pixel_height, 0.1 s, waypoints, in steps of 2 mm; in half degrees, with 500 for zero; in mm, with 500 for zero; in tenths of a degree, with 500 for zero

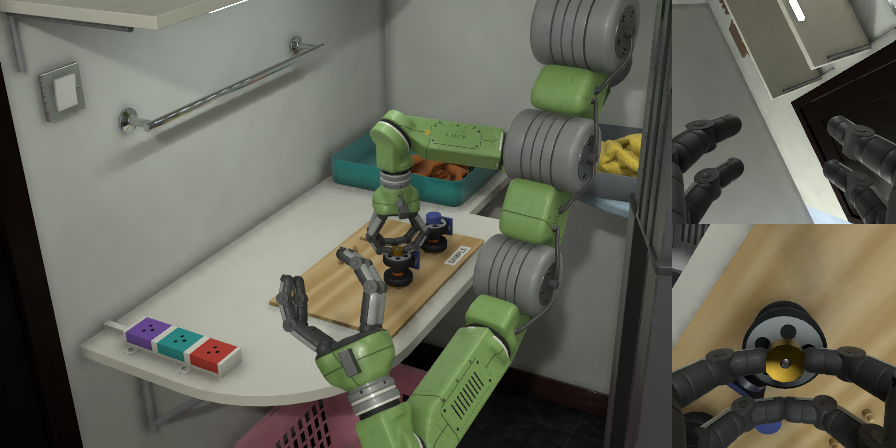R 85 860 1617, -1 100 -1, -99 -1 -16, 18, tips 19 -15 130, 18 18 130, -18 5 129, -18 -5 129. L -43 543 972, -36 -73 58, -89 45 1, 61, tips 19 39 147, 18 -39 147, -18 -39 147, -18 39 147. Base. Camera 1697, -2 44 90, 100 4 0

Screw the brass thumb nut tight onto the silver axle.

R395250418501505499486t500516490i500475485m500480484r500521484 L320272577500500500501t500500500i500500500m500499500r500501500 B500500500
